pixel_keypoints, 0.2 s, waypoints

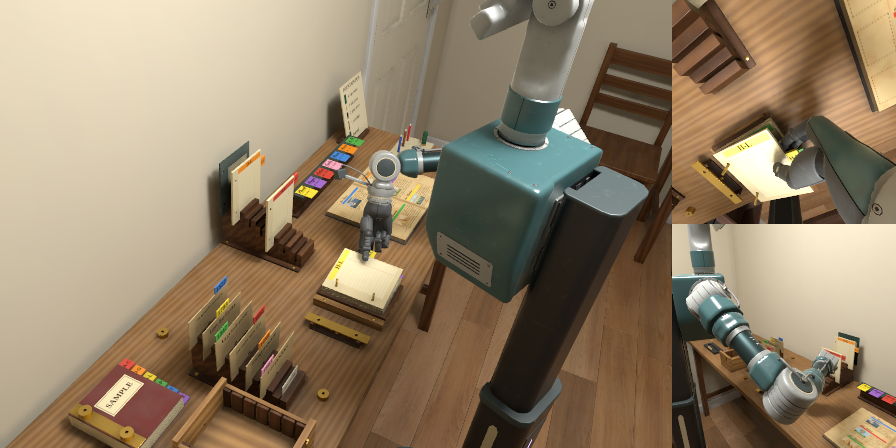R 69 80 1378, -14 90 -42, -3 42 91, 9, tips 15 35 124, 24 59 126, 7 59 125, -10 43 56, -22 42 51. Base. Camera 955, 9 -79 -60

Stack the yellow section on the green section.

R534482500529545498528553502t500499500i499502499m500501500r500500500l500500500 B500500500
